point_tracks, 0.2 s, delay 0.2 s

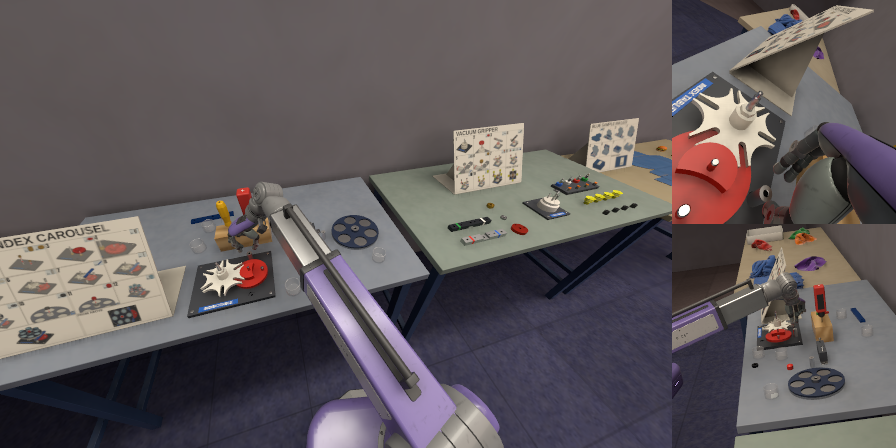R -302 78 760, 0 73 69, -100 5 -5, 29, tips 15 25 122, 24 69 123, 7 69 122, -8 32 78, -18 32 70. Base. Camera 644, 0 -74 -67
0: (235.0, 220.0, 0.678)
1: (253.2, 245.6, 0.762)
2: (238.5, 246.4, 0.759)
3: (0.015, 0.025, 0.122)
4: (0.024, 0.069, 0.123)
5: (0.007, 0.069, 0.122)
6: (-0.008, 0.032, 0.078)
7: (-0.018, 0.032, 0.070)
base: (0.000, 0.000, 0.000)

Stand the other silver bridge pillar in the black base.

0: (253.6, 209.5, 0.684)
1: (269.6, 237.2, 0.764)
2: (255.6, 235.9, 0.769)
4: (0.024, 0.070, 0.123)
5: (0.007, 0.070, 0.122)
6: (-0.008, 0.031, 0.077)
7: (-0.017, 0.033, 0.071)
